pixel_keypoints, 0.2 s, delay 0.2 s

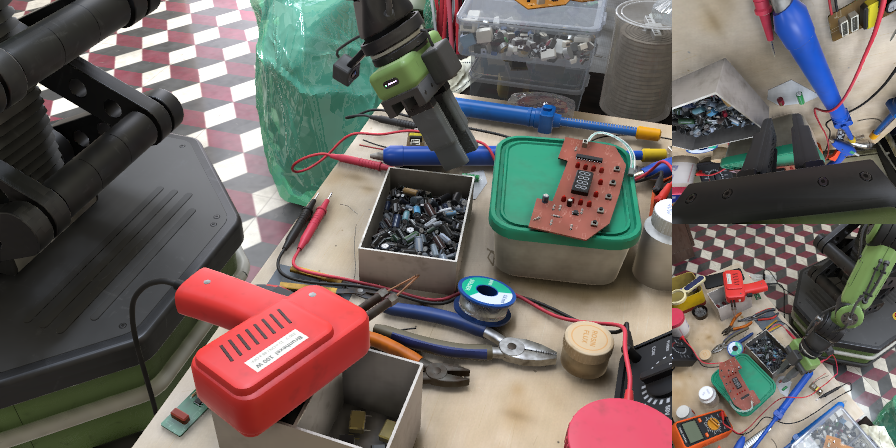R 133 -81 808, 52 81 28, 46 -54 71, 22. Camera 494, -4 -79 -61

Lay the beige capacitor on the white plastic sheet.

R570217489602384493625358484
